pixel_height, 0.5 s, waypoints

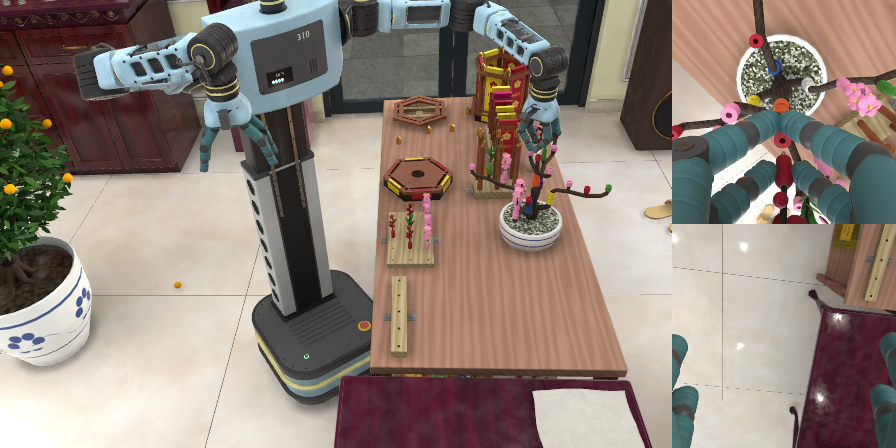R -247 627 970, 0 100 0, 100 0 4, 112, tips 19 -66 131, 19 66 131, -19 66 131, -19 -66 131. L 430 878 1308, 0 100 0, -70 0 71, 0, tips 19 4 130, 19 -9 130, -19 -12 131, -19 12 131. Base. Camera 1197, -6 64 77, 100 9 0

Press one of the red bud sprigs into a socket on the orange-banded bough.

R238156569r500500500 L536144317500500500500t500498499i500503498m500505497r500495498 B500500500
